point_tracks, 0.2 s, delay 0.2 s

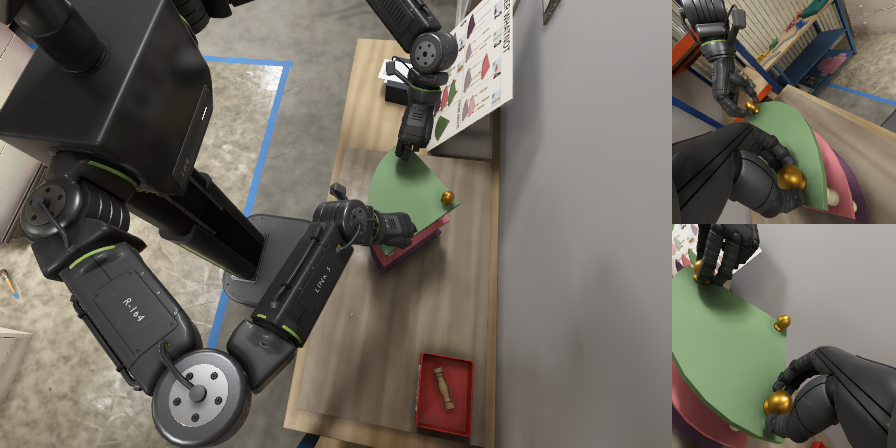R 114 22 704, 8 34 94, 97 -23 0, 23, tips 11 21 104, 20 55 106, 6 57 105, -9 35 48, -18 35 43. L 155 -172 769, 9 32 94, 29 -91 28, 23, tips 13 -21 105, 20 -56 106, 5 -55 105, -8 -34 48, -18 -34 44. Base. Camera 941, -8 -34 -94
0: (395.7, 212.3, 0.592)
1: (380.5, 236.1, 0.704)
2: (400.7, 231.3, 0.704)
3: (0.011, 0.021, 0.104)
4: (0.020, 0.055, 0.106)
5: (0.006, 0.057, 0.105)
6: (-0.009, 0.035, 0.048)
7: (-0.018, 0.035, 0.043)
10: (410.6, 113.0, 0.656)
11: (406.3, 138.4, 0.775)
12: (401.9, 154.5, 0.763)
13: (0.013, -0.021, 0.105)
14: (0.020, -0.056, 0.106)
15: (0.005, -0.055, 0.105)
16: (-0.008, -0.034, 0.048)
17: (-0.018, -0.034, 0.044)
base: (0.000, 0.000, 0.000)

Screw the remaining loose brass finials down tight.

0: (395.3, 212.9, 0.590)
1: (384.7, 247.0, 0.695)
2: (397.4, 222.3, 0.710)
3: (0.011, 0.013, 0.104)
4: (0.020, 0.067, 0.105)
5: (0.005, 0.068, 0.105)
6: (-0.009, 0.034, 0.051)
7: (-0.018, 0.034, 0.045)
10: (410.4, 111.1, 0.657)
11: (395.6, 135.9, 0.780)
12: (411.6, 155.0, 0.760)
13: (0.013, -0.013, 0.105)
14: (0.019, -0.068, 0.105)
15: (0.005, -0.066, 0.105)
16: (-0.008, -0.033, 0.051)
17: (-0.018, -0.033, 0.047)
